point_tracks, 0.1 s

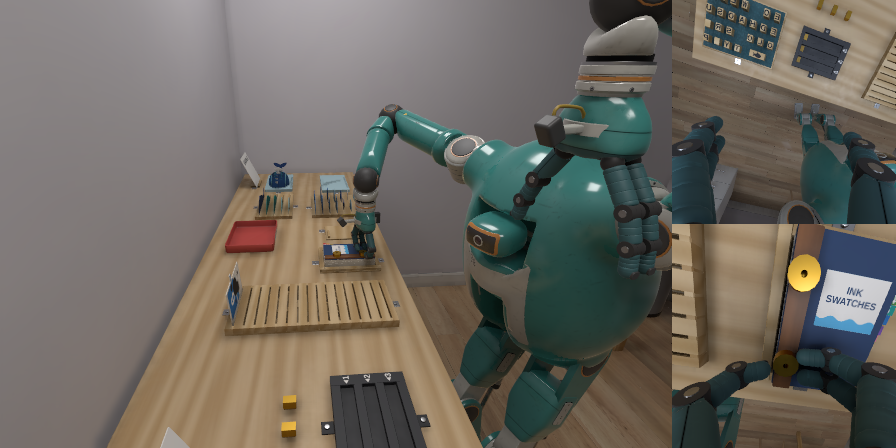R 86 93 1128, 1 91 40, -30 -38 87, 25, tips 0 -22 130, 12 20 130, -12 20 131. L 266 8 419, 0 92 40, -34 -38 86, 126, tips 0 75 145, 12 -74 147, -12 -74 147. Base. Camera 580, 0 -92 -40
0: (364.1, 217.1, 1.079)
1: (365.8, 256.7, 1.108)
2: (360.4, 250.0, 1.147)
3: (0.000, -0.022, 0.130)
4: (0.012, 0.020, 0.130)
5: (-0.012, 0.020, 0.131)
10: (599.9, 121.6, 0.371)
11: (519.6, 208.2, 0.482)
12: (636.3, 260.1, 0.356)
13: (0.000, 0.075, 0.145)
14: (0.012, -0.074, 0.147)
15: (-0.012, -0.074, 0.147)
base: (0.000, 0.000, 0.000)

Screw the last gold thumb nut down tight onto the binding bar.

0: (364.0, 216.9, 1.080)
1: (368.6, 255.6, 1.114)
2: (357.5, 250.8, 1.143)
10: (599.9, 121.8, 0.371)
11: (519.6, 208.4, 0.482)
12: (636.4, 260.2, 0.356)
